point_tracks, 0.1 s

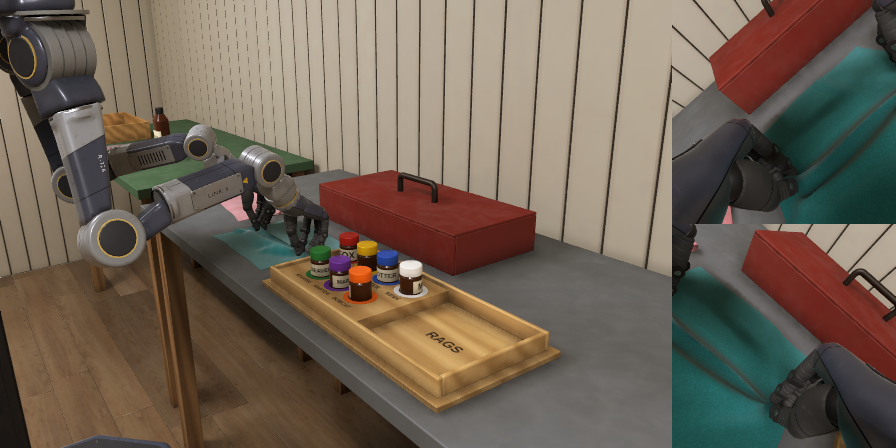R -70 50 1313, -1 92 39, 71 -26 65, 0, tips 15 36 125, 21 49 125, 4 53 125, -13 47 122, -27 49 109. L -178 1 1472, 8 97 25, -93 16 -34, 0, tips 15 -38 125, 21 -52 126, 4 -49 125, -13 -47 122, -27 -49 109. Base. Camera 474, -4 -95 -32
0: (301.4, 193.2, 1.266)
1: (298.4, 247.9, 1.306)
2: (305.5, 245.2, 1.319)
3: (0.015, 0.036, 0.125)
4: (0.021, 0.049, 0.125)
5: (0.004, 0.053, 0.125)
6: (-0.013, 0.047, 0.122)
7: (-0.027, 0.049, 0.109)
10: (254.3, 173.5, 1.442)
11: (255.9, 224.1, 1.469)
12: (264.1, 222.7, 1.475)
13: (0.015, -0.038, 0.125)
14: (0.021, -0.052, 0.126)
15: (0.004, -0.049, 0.125)
16: (-0.013, -0.047, 0.122)
17: (-0.027, -0.049, 0.109)
base: (0.000, 0.000, 0.000)

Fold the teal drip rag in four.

0: (299.7, 190.2, 1.262)
1: (296.6, 245.3, 1.301)
2: (303.8, 242.6, 1.314)
3: (0.017, 0.057, 0.117)
4: (0.020, 0.037, 0.120)
5: (0.004, 0.050, 0.123)
10: (252.0, 171.2, 1.438)
11: (253.1, 222.0, 1.464)
12: (261.5, 220.6, 1.471)
13: (0.017, -0.059, 0.117)
14: (0.020, -0.040, 0.122)
15: (0.005, -0.046, 0.124)
16: (-0.013, -0.048, 0.122)
